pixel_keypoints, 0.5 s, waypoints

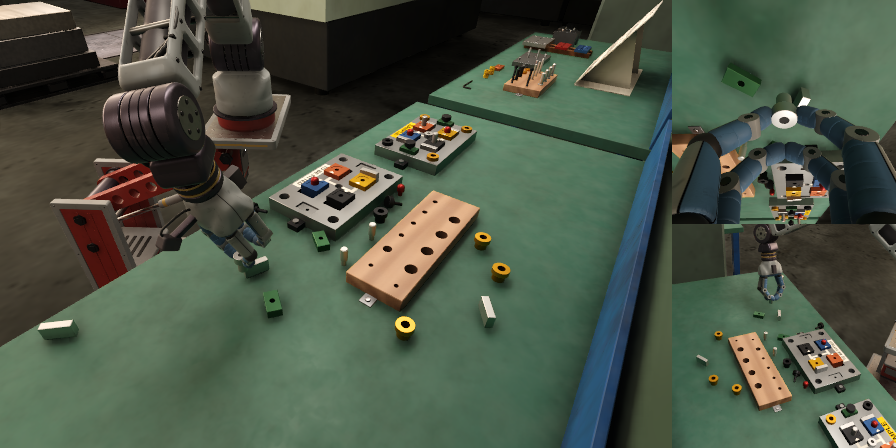R -138 36 621, 21 56 80, -79 -38 47, 17, tips 19 -16 146, 18 17 147, -18 6 142, -18 -5 142. Base. Camera 503, 2 -79 -61

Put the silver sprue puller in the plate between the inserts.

R440385666466459650457453636t500520491i500471486m500485492r500515492 B500500500
